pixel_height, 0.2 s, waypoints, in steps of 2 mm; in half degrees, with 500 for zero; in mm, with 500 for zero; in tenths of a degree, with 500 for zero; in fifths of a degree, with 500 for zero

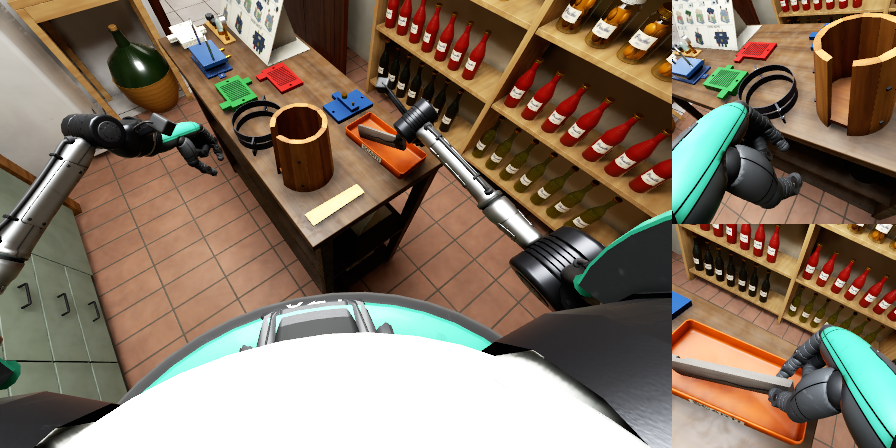R 174 531 532, -23 94 26, 75 0 66, 1, tips 16 36 124, 16 58 125, 7 45 63, -10 43 56, -22 41 51. L -271 472 403, 33 94 -5, -13 -1 -99, 15, tips 15 -26 124, 15 -69 125, 6 -43 74, -10 -40 66, -21 -40 59. Base. Head -8 62. Camera 1459, 0 89 47, 100 0 0

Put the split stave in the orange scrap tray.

R402150449490500491499t501515495i503483493m500499500r500499500l501499501 L215162494500499500499t500499500i500500500m500500500r500500499l499500500 B500500500
